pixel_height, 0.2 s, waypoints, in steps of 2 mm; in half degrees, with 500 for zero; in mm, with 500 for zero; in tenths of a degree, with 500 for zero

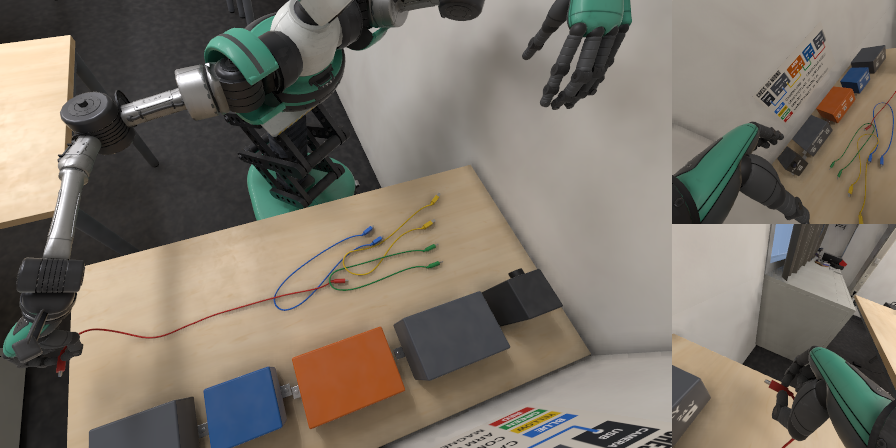R -471 645 21, 12 94 -32, -95 1 -32, 1, tips 18 34 107, 19 55 109, 7 45 63, -10 43 56, -22 42 51. L 329 297 409, -1 100 -8, 5 8 100, 96, tips 15 12 123, 21 -106 124, 4 -106 125, -13 -107 122, -28 -104 102. Base. Camera 1516, 5 90 44, 100 -6 0

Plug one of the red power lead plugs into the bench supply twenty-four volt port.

R095360415500504500499t500505498i501495497m500500501r500499501l500500500 L539073610 B500500500
